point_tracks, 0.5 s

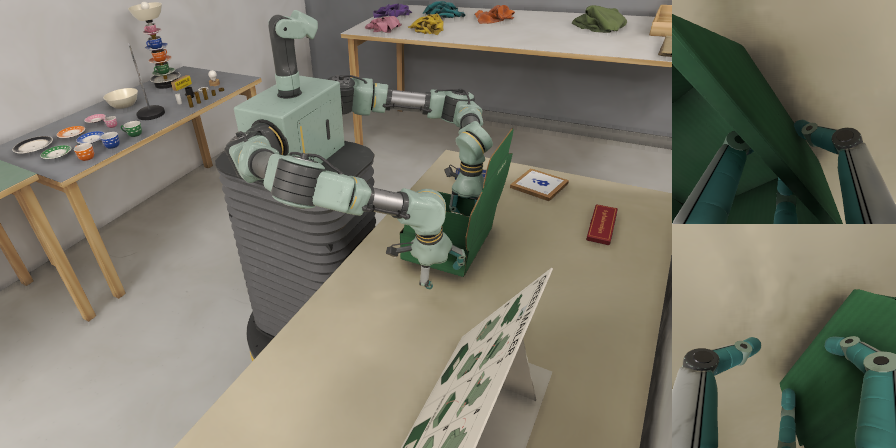R 241 117 1234, 22 61 76, 43 -76 49, 83, tips 0 -38 146, 44 35 144, -44 32 145. L 375 -14 1447, 5 85 52, 52 -47 71, 5, tips 0 21 147, 4 1 141, -5 1 140. Base. Camera 878, -8 -81 -58
0: (429.5, 242.0, 1.143)
1: (426.2, 287.9, 1.209)
2: (440.1, 254.0, 1.259)
3: (0.000, -0.038, 0.146)
4: (0.044, 0.035, 0.144)
5: (-0.044, 0.032, 0.145)
10: (469.0, 180.8, 1.384)
11: (466.7, 216.1, 1.456)
12: (463.8, 220.1, 1.438)
13: (0.000, 0.021, 0.147)
14: (0.004, 0.001, 0.141)
15: (-0.005, 0.001, 0.140)
base: (0.000, 0.000, 0.000)

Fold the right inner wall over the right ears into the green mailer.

0: (404.3, 266.8, 1.097)
1: (408.4, 302.0, 1.184)
2: (420.9, 269.5, 1.211)
4: (0.032, 0.022, 0.147)
5: (-0.031, 0.028, 0.147)
10: (468.6, 181.0, 1.382)
11: (466.8, 215.6, 1.457)
12: (462.7, 221.2, 1.432)
13: (0.000, -0.008, 0.130)
14: (-0.017, 0.010, 0.123)
15: (0.016, 0.009, 0.123)
